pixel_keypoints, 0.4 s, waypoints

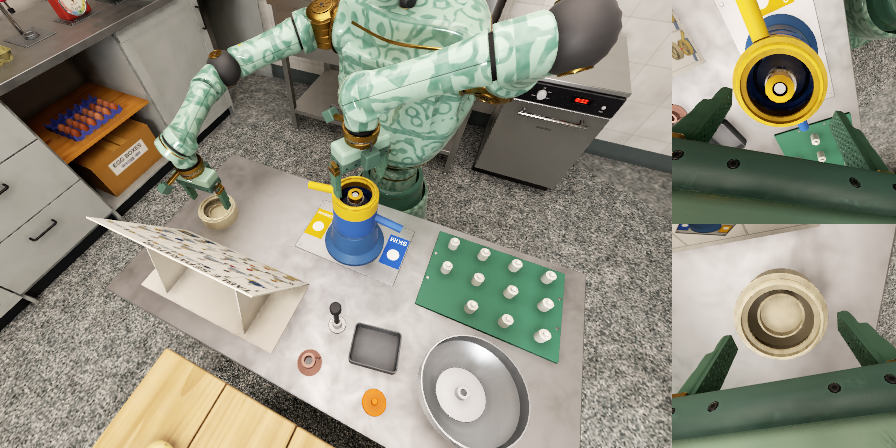R -370 -71 904, 4 57 82, -93 -27 23, 106. L 52 -95 686, 4 57 82, 86 -44 26, 103. Base. Camera 758, -4 -57 -82

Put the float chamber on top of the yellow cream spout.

R357419499392471499357455499 L609375409617426425571462421 B500500500
